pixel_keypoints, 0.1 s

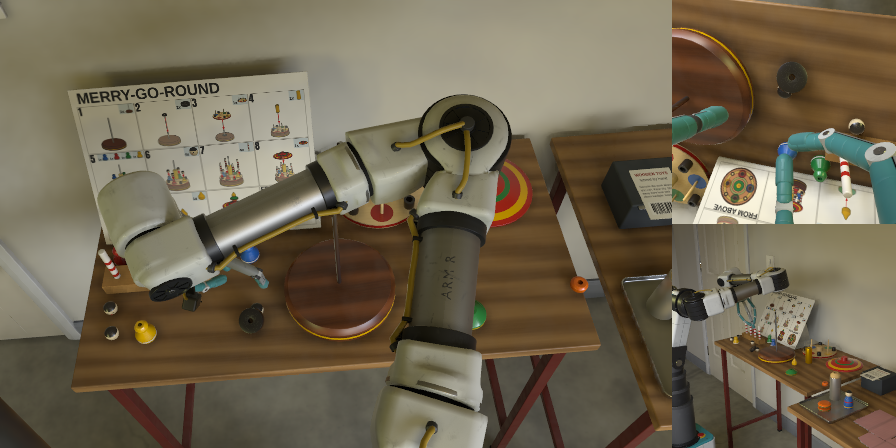R -171 77 961, 17 31 94, -94 -23 25, 42, tips 0 -60 200, 10 5 200, -9 6 200. Base. Camera 979, -4 -58 -81

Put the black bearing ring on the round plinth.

R358615541409622540372604540t500501500i499500500m500500500 B500500500
